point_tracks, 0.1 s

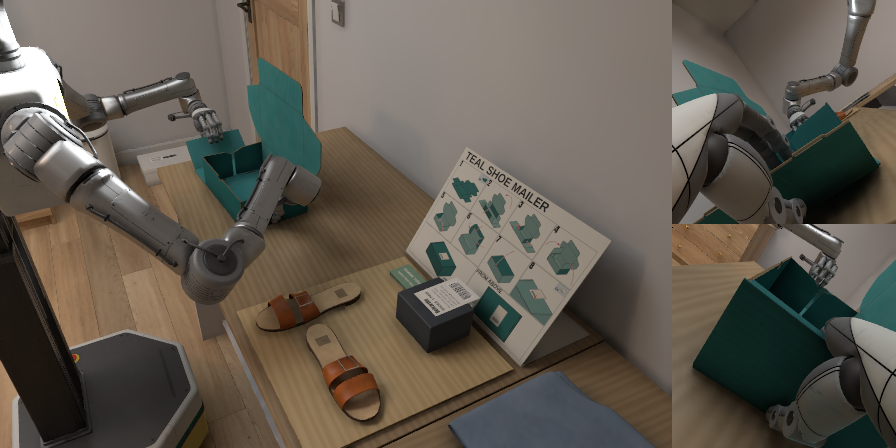R -173 -20 1488, -12 67 73, -50 -68 54, 5, tips 17 40 133, 25 60 134, 7 61 134, -11 62 131. L -406 -266 1775, 38 91 -13, -35 28 90, 36, tips 14 -24 134, 25 -77 135, 7 -77 135, -11 -77 131. Base. Camera 857, 0 -82 -57
0: (273.5, 183.9, 1.400)
1: (274.0, 218.6, 1.482)
2: (270.0, 212.5, 1.495)
3: (0.017, 0.040, 0.133)
4: (0.025, 0.060, 0.134)
5: (0.007, 0.061, 0.134)
6: (-0.011, 0.062, 0.131)
10: (197.8, 109.1, 1.791)
11: (209.5, 145.1, 1.800)
12: (211.9, 138.0, 1.750)
13: (0.014, -0.024, 0.134)
14: (0.025, -0.077, 0.135)
15: (0.007, -0.077, 0.135)
16: (-0.011, -0.077, 0.131)
base: (0.000, 0.000, 0.000)

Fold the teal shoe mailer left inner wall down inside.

0: (273.2, 188.4, 1.407)
1: (273.0, 222.1, 1.490)
2: (269.7, 217.0, 1.501)
3: (0.019, 0.058, 0.127)
4: (0.023, 0.052, 0.131)
5: (0.007, 0.060, 0.133)
6: (-0.011, 0.059, 0.131)
10: (201.8, 118.0, 1.783)
11: (213.5, 154.0, 1.791)
12: (216.1, 147.2, 1.741)
13: (0.014, -0.025, 0.134)
14: (0.025, -0.075, 0.135)
15: (0.007, -0.075, 0.135)
16: (-0.011, -0.075, 0.131)
